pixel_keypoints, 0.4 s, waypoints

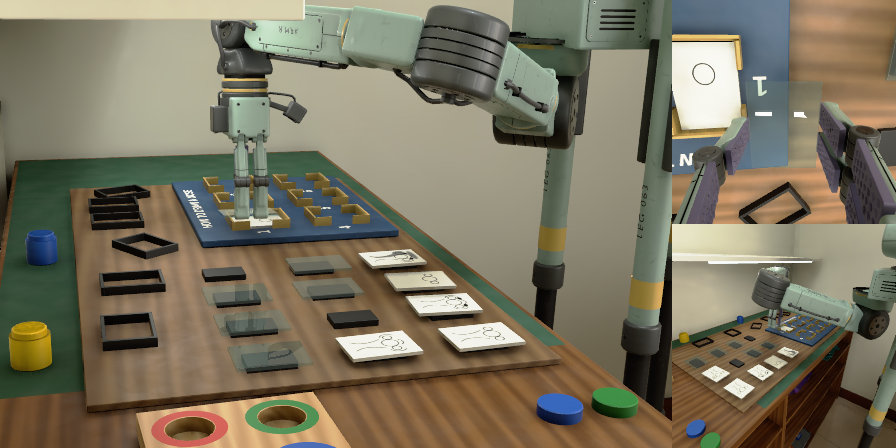R -125 -29 1341, 0 99 15, 27 15 -95, 55. Base. Camera 1209, 2 -96 -27

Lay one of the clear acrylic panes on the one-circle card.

R418332551416451545424457551 B500500500
